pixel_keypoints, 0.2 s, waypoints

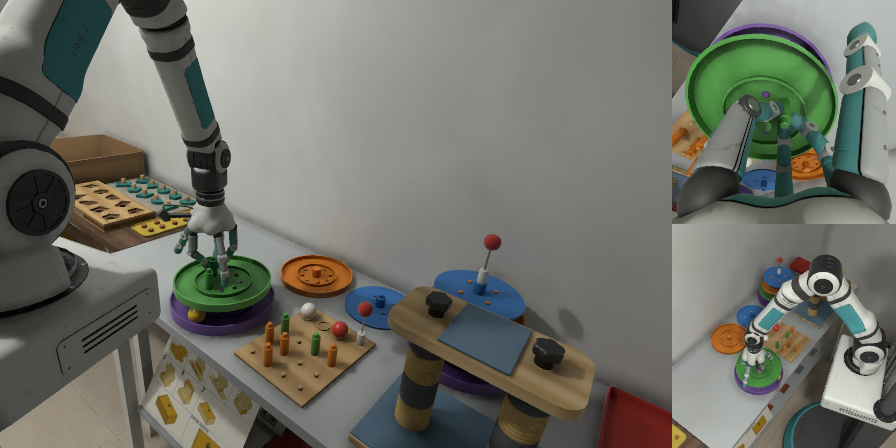R -285 87 932, -9 91 41, 65 -25 71, 12, tips 0 -14 146, 96 -31 142, 8 12 145, -8 11 146, -89 -29 145. Base. Camera 583, 9 -91 -40

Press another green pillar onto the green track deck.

R375493504373565508381560499t500517489i500500500m491488492r509487491l499500500 B500500500
